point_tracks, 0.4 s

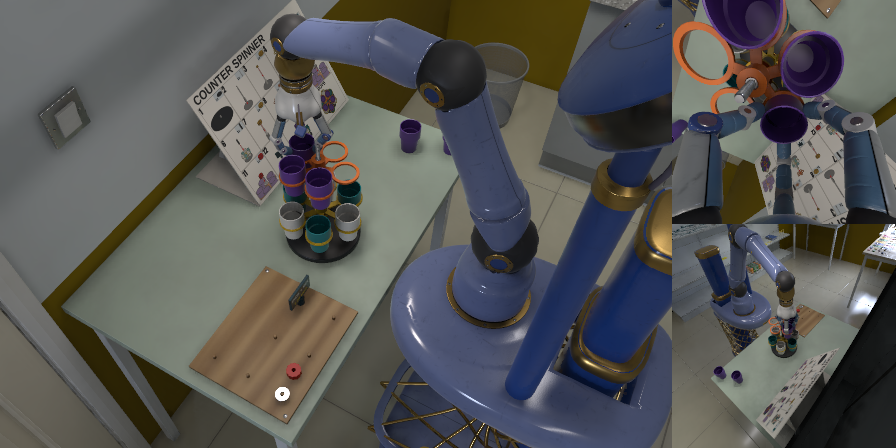R -69 -164 1276, 2 61 79, -91 -32 27, 48, tips 0 -32 146, 28 16 146, -28 16 146. Base. Camera 1156, -2 -61 -79
0: (296.6, 95.2, 1.181)
1: (316.0, 146.0, 1.267)
2: (285.8, 136.5, 1.285)
3: (0.000, -0.032, 0.146)
4: (0.028, 0.016, 0.146)
5: (-0.028, 0.016, 0.146)
base: (0.000, 0.000, 0.000)

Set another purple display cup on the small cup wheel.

0: (300.5, 81.4, 1.165)
1: (322.3, 134.4, 1.250)
2: (286.7, 123.6, 1.271)
3: (0.000, -0.039, 0.146)
4: (0.034, 0.019, 0.146)
5: (-0.034, 0.020, 0.146)
